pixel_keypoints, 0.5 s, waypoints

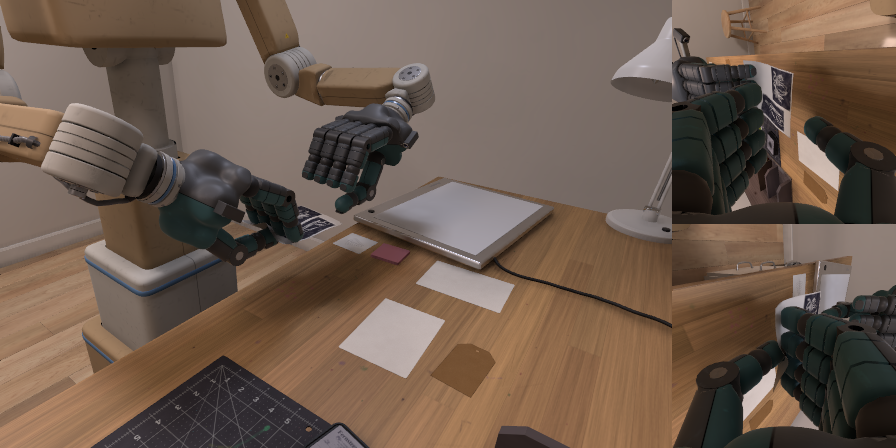R -103 5 629, 51 29 81, 41 -91 6, 0, tips 0 -13 181, 43 7 184, 14 7 184, -14 7 184, -43 7 184. L 5 -65 731, -56 76 -34, 34 58 74, 45, tips 0 37 181, 43 -34 183, 14 -34 183, -14 -34 183, -43 -34 183. Camera 405, 3 -91 -41

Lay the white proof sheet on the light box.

R371464500t500504498i500498499m500498499r500498499l500498499 L533397497499480489488450502t500493500i500505500m500505500r500505500l500505500
